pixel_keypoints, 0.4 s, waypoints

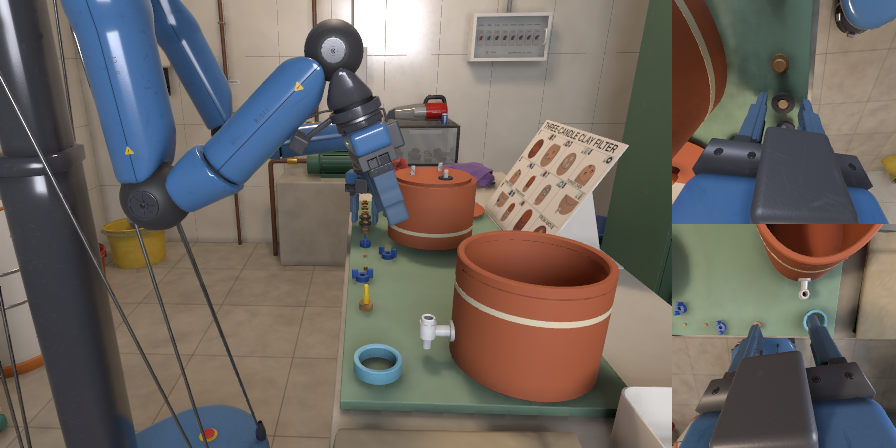R 77 -24 656, 36 88 32, 13 29 -95, 62. L 76 -16 1200, 0 94 33, -95 -10 29, 44. Base. Camera 1223, -1 -94 -33

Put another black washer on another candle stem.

R524355500 L529424501519490499537493503 B500500500
